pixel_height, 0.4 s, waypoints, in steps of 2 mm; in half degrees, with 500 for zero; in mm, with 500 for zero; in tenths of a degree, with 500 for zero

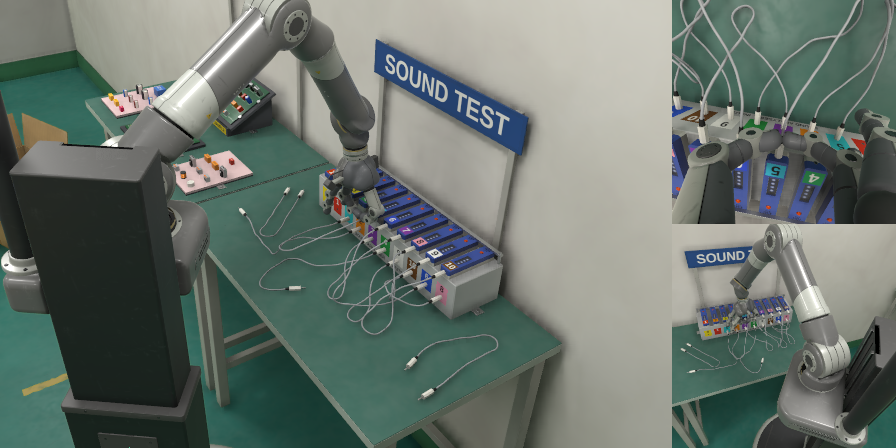R 77 993 1476, 10 99 -3, -64 9 77, 0, tips 0 -15 159, 30 100 174, 0 8 160, -30 101 174. Base. Camera 1912, 1 57 82, 100 -1 0

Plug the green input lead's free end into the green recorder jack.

R360217460500500500517t500493499i500515491m500510500r500515490 B500500500
